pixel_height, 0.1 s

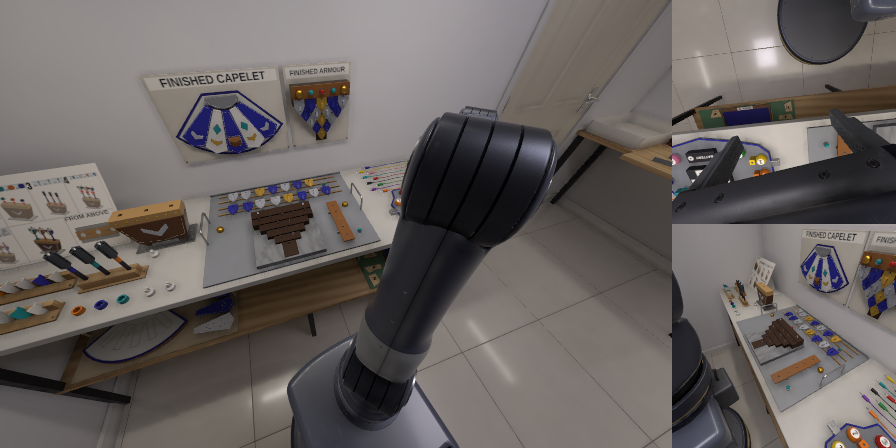R 275 411 453, 0 100 0, -88 0 -48, 110. Base. Camera 675, 0 72 70, 100 0 0

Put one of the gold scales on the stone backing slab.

R436209263 B551524465
